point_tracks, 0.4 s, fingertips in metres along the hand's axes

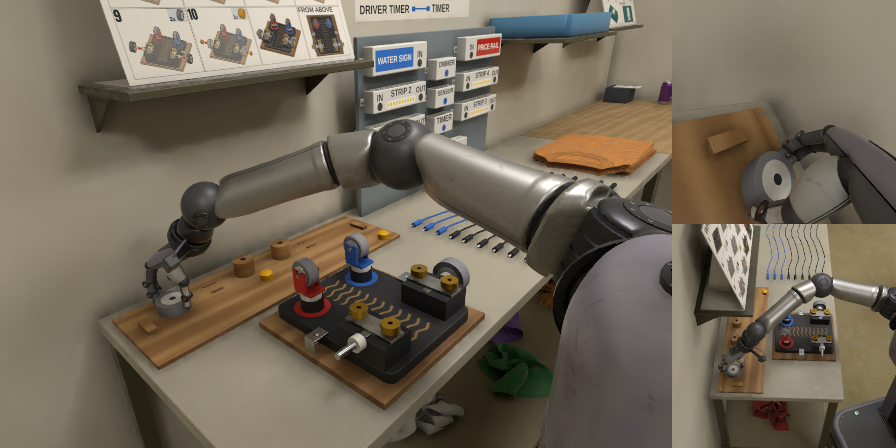R -275 126 756, 4 91 40, -91 -13 40, 48, tips 13 9 104, 20 69 105, 5 70 105, -8 34 49. Base. Camera 426, -5 -91 -40
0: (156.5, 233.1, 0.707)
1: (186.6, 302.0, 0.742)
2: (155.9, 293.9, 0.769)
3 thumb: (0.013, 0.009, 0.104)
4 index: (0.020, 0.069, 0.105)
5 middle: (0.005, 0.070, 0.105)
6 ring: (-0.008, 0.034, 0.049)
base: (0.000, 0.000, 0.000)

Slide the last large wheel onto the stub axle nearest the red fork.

0: (149.9, 223.3, 0.649)
1: (194.8, 290.1, 0.692)
2: (168.2, 289.4, 0.713)
3 thumb: (0.015, 0.035, 0.099)
4 index: (0.019, 0.057, 0.104)
5 middle: (0.005, 0.056, 0.102)
6 ring: (-0.008, 0.035, 0.047)
